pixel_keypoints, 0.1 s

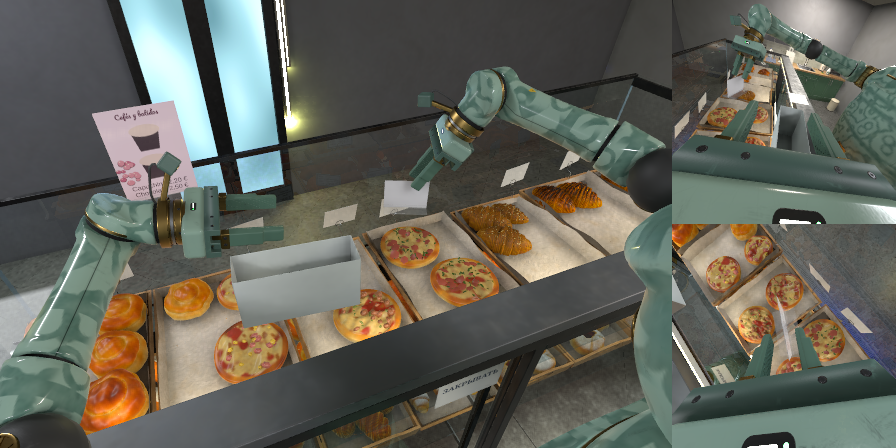R 163 -92 837, -51 65 57, 7 -63 78, 32. L -95 -11 611, 96 -6 26, 25 59 -77, 70. Camera 537, -3 -78 -63

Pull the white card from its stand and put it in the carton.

R615369508577448509576426508 L349495499
